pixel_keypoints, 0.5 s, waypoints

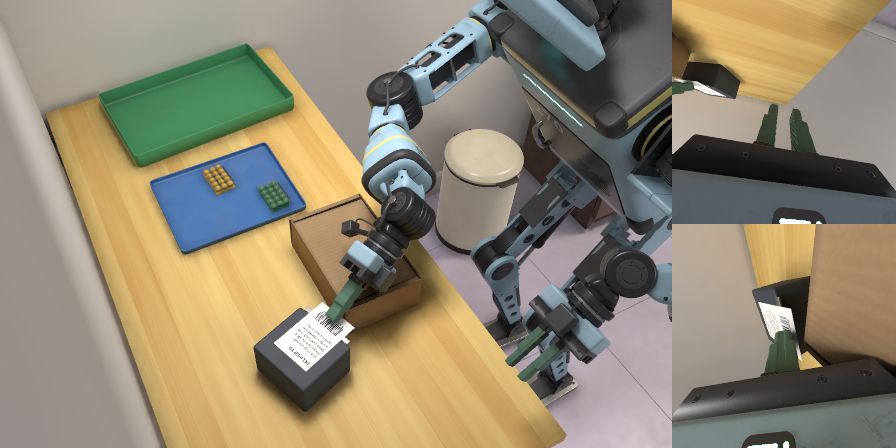R -2 150 1193, -59 81 -3, 37 30 88, 0. L 276 213 1067, -68 70 21, 49 66 -58, 18. Base. Camera 1086, -1 -66 -75

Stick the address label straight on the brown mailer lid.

R541492453495580454499585454 L742631500690726500674697500 B500500500
